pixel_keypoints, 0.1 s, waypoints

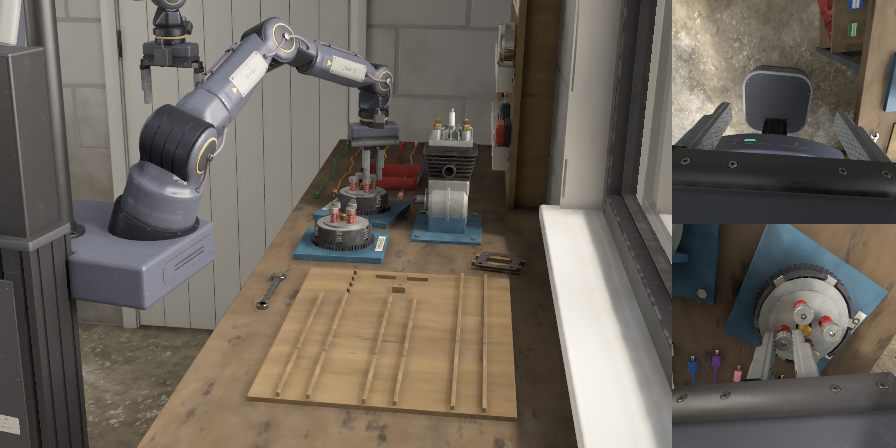R 85 -115 2183, 0 95 32, -98 6 -19, 18. L -348 -266 2014, 0 95 31, 94 11 -31, 110. Base. Camera 668, 0 -95 -31

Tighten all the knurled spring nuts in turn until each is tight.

R536349500545424500527426499 L335229500365317500311311500 B500500500
